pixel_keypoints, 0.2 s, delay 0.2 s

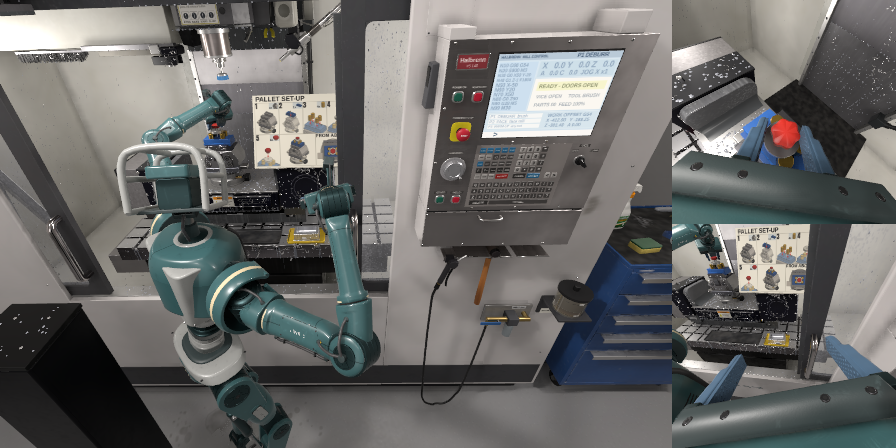R -28 -78 902, -11 -17 98, 96 -28 6, 110. L -533 -436 1477, -43 21 88, 81 -34 48, 44. Base. Camera 1886, -3 -83 -55

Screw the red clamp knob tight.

R493462501466465500512445501 L392329517384350501376354500 B500500500
